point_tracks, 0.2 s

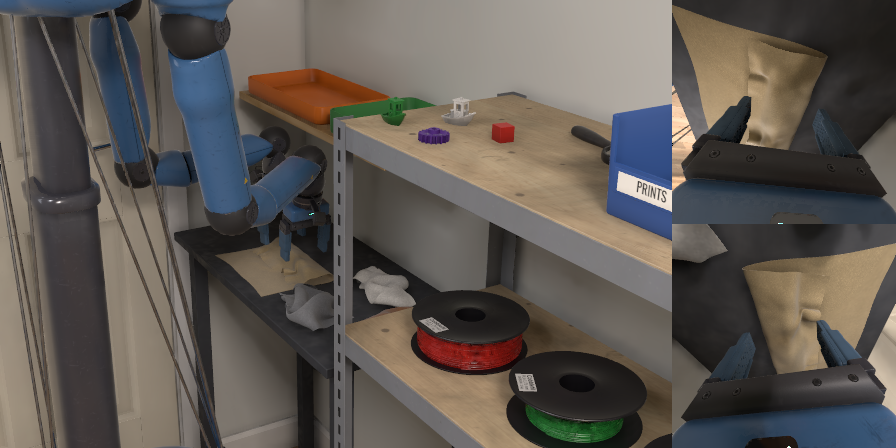R -73 58 2181, -7 86 51, -86 21 -46, 86. L -125 24 2268, 8 95 29, 87 -21 45, 86. Base. Camera 899, 0 -93 -36
0: (305.6, 202.7, 2.121)
1: (323.1, 243.5, 2.206)
2: (282.3, 253.6, 2.157)
10: (277.3, 184.4, 2.233)
11: (301.9, 228.6, 2.292)
12: (261.9, 238.2, 2.243)
base: (0.000, 0.000, 0.000)

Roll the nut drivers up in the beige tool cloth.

0: (307.4, 207.0, 2.127)
1: (324.4, 248.2, 2.211)
2: (283.1, 257.2, 2.164)
10: (280.4, 188.5, 2.240)
11: (304.0, 233.2, 2.297)
12: (263.7, 241.6, 2.250)
